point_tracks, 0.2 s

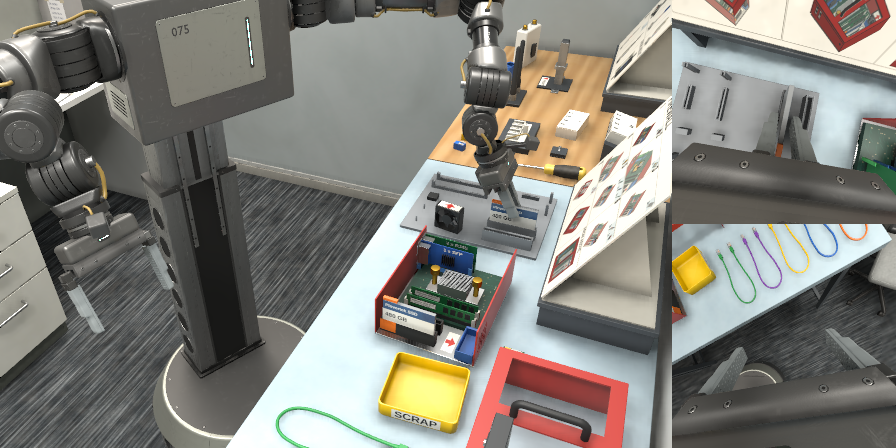R -301 115 929, 38 89 26, -66 45 -60, 110. L 387 -32 1370, 44 83 35, -44 54 -72, 18. Base. Camera 857, -3 -81 -58
0: (92.2, 229.0, 0.899)
1: (167.2, 278.8, 0.968)
2: (91.9, 325.4, 0.891)
10: (493.6, 160.5, 1.328)
11: (510.9, 212.7, 1.356)
12: (515.0, 203.7, 1.384)
base: (0.000, 0.000, 0.000)

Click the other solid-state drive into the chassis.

0: (92.4, 229.1, 0.899)
1: (167.3, 278.9, 0.968)
2: (92.0, 325.5, 0.891)
10: (493.4, 162.5, 1.331)
11: (510.7, 214.5, 1.359)
12: (514.8, 205.5, 1.386)
